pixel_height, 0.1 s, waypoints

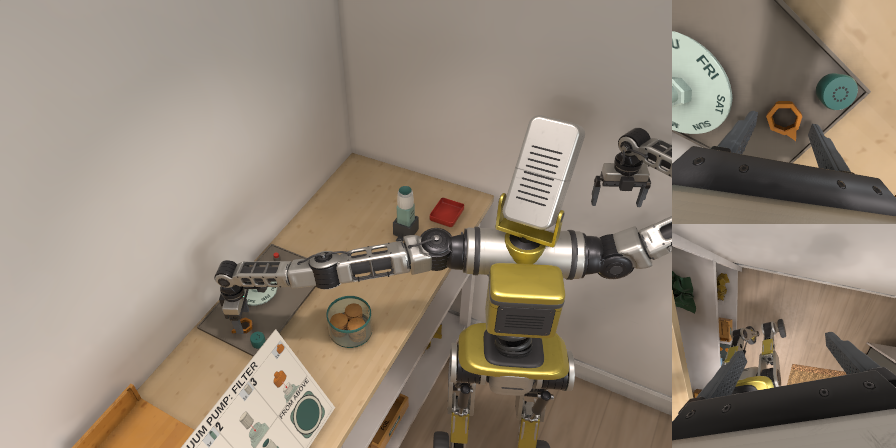R 687 1251 1320, 0 100 0, 99 0 -14, 110. L -420 1495 1165, 0 100 0, -11 0 -99, 72. Base. Camera 1541, -6 69 72, 100 9 0

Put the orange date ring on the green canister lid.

R616201290 L242322029500501500500 B500500500
